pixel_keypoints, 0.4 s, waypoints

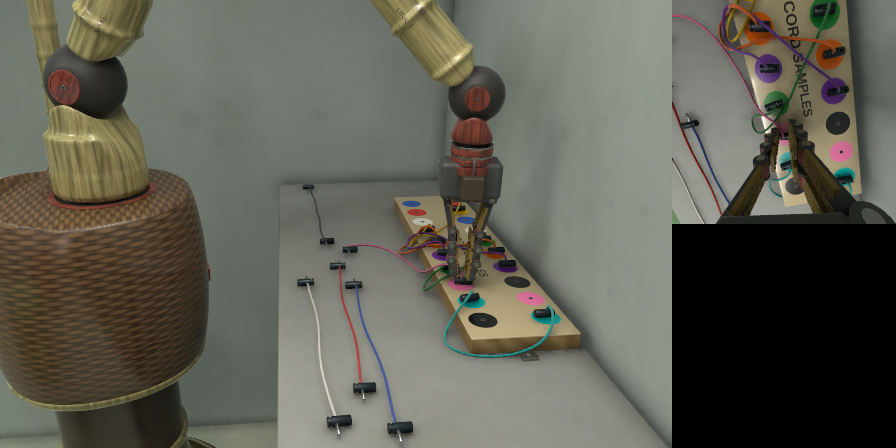R 208 67 948, 1 93 37, 100 3 -8, 14. Base. Camera 475, 0 -93 -37

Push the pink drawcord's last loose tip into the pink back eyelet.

R613403503590506504625508503 B500500500
